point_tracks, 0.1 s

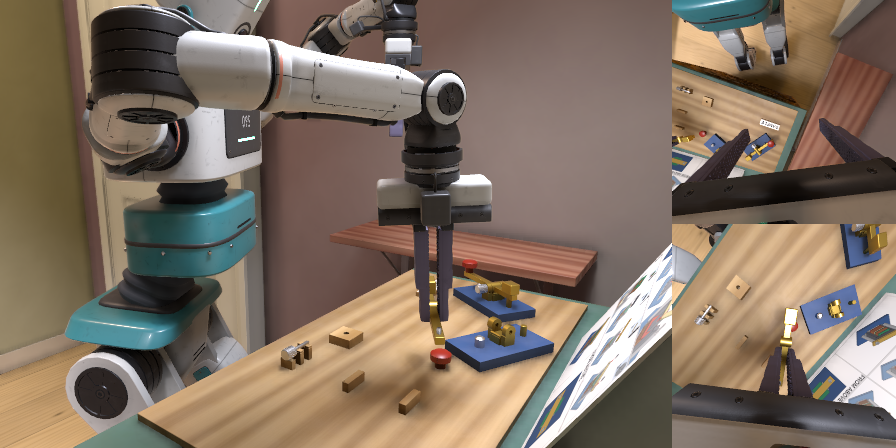R 123 107 642, 6 96 27, 100 -4 -9, 11. L 122 -191 1025, 0 98 22, 14 -22 97, 128. Base. Camera 359, 0 -98 -22
0: (431.4, 216.4, 0.609)
1: (420.2, 308.6, 0.643)
2: (444.9, 308.0, 0.640)
10: (397.4, 66.0, 0.999)
11: (396.5, 126.9, 1.097)
12: (394.9, 129.6, 0.954)
base: (0.000, 0.000, 0.000)

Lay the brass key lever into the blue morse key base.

0: (450.0, 210.0, 0.647)
1: (448.5, 298.3, 0.677)
2: (463.7, 299.3, 0.668)
10: (397.4, 65.9, 0.999)
11: (396.4, 126.9, 1.097)
12: (394.9, 129.5, 0.954)
